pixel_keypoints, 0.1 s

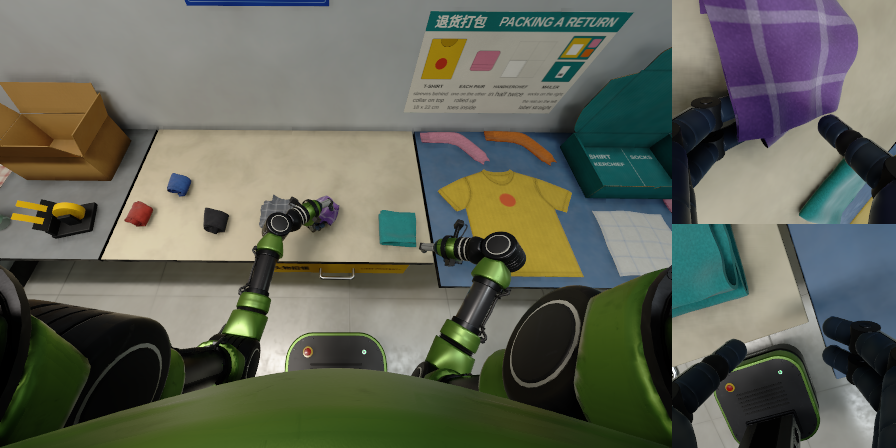R 311 91 827, 0 20 98, 96 26 -5, 55, tips 0 -36 145, 12 36 147, -12 36 147. L -38 -28 945, 39 6 92, 60 -77 -20, 50, tips 0 34 146, 12 -33 146, -12 -33 146. Base. Head 0 62. Camera 1665, 0 -47 -88

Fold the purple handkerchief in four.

R615536500588538500609546500t500500500i500500500m500500500 L470478500493469499481496501t500501500i500500500m500499500 B500500500 E501500
